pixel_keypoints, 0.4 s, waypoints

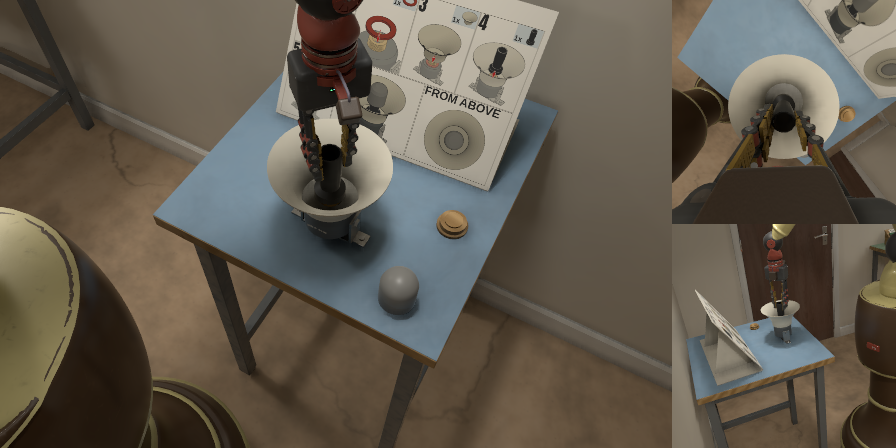R -8 -95 816, 0 56 83, 95 -26 18, 34. Camera 795, 1 -56 -83

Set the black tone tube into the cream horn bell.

R494311511483407513503400507
